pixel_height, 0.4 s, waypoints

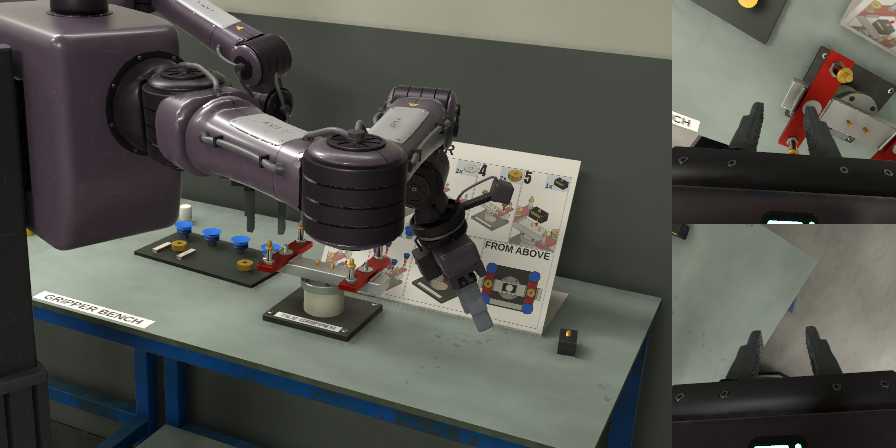R 199 532 1128, 42 91 8, 19 0 -98, 44. L -100 570 1527, 0 100 0, 99 0 -11, 42. Base. Camera 714, 1 35 94, 100 -3 0

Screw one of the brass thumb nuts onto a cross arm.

R475310183500500500500 L208224111500451500500 B500500500
